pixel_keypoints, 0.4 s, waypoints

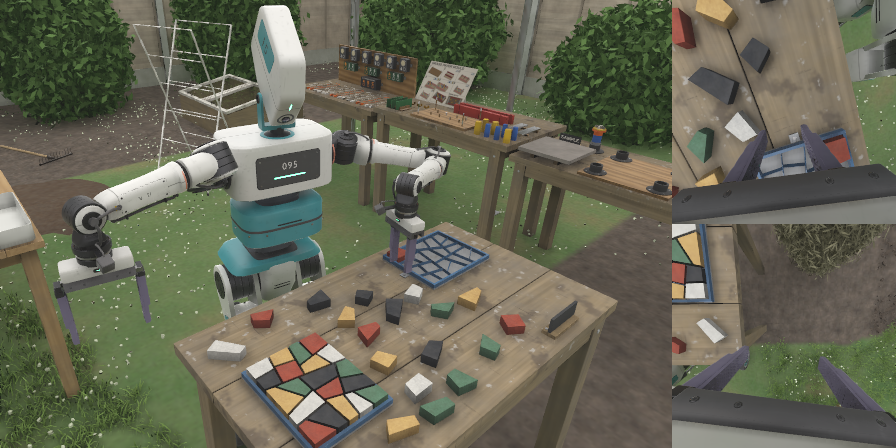R -467 212 1031, -1 88 47, -86 23 -46, 128. L 197 118 1502, -2 89 46, -49 -41 77, 62. Base. Camera 873, 1 -88 -47

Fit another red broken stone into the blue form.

R265577500 L566505500 B545496396
